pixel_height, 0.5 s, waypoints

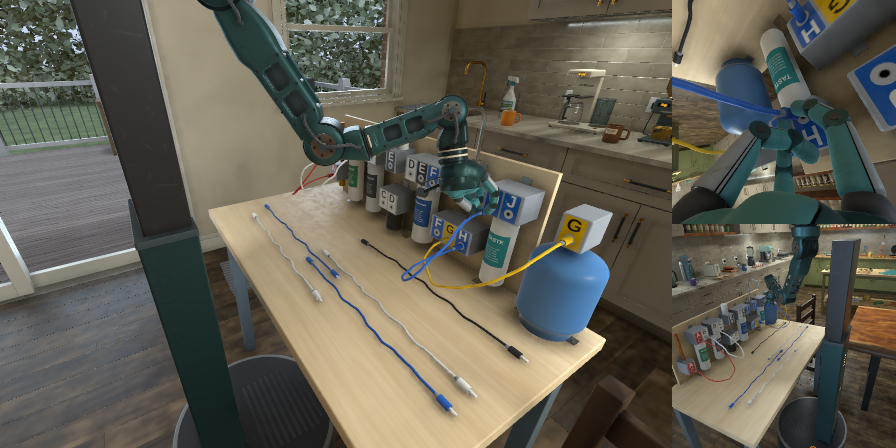R 341 331 695, 63 77 13, 53 -55 65, 21, tips 0 29 107, 16 9 154, -9 5 151. Base. Camera 579, 0 46 89, 100 0 0

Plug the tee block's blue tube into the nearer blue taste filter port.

R483209248500500500485i479488487m518489487 B500500500
